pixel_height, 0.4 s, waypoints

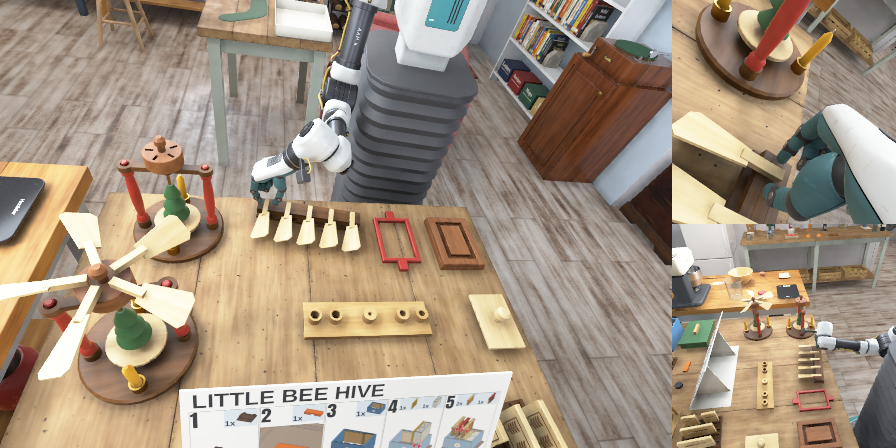R -66 668 657, 0 100 0, -100 0 4, 13, tips 15 26 125, 15 65 126, 6 43 74, -10 40 66, -21 39 59. Base. Camera 714, 12 74 66, 99 -17 0

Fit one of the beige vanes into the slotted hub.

R266199044500500500488t500509500i501490500m500500499r500500501l500500500 B500500500
